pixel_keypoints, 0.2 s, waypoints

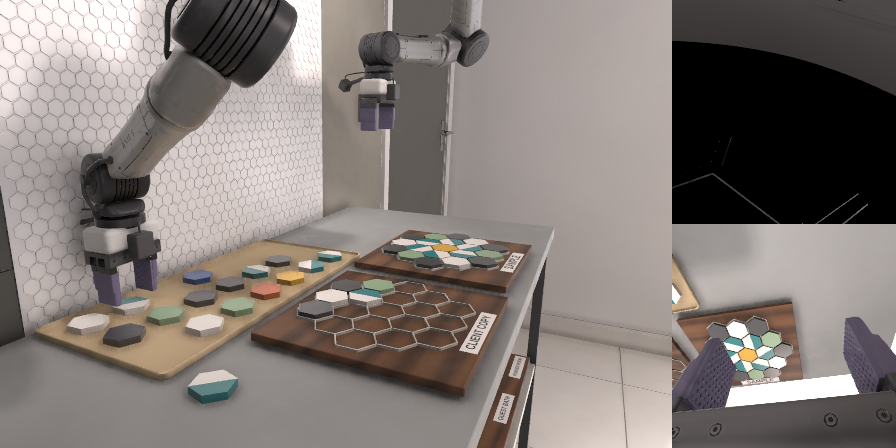R 100 -238 1172, 0 97 23, 47 -21 86, 94. L -318 99 749, 0 97 24, 45 -22 87, 57. Base. Camera 309, 0 -97 -23

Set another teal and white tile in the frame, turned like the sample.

R541273500 L286487503314589502273613502 B500500500
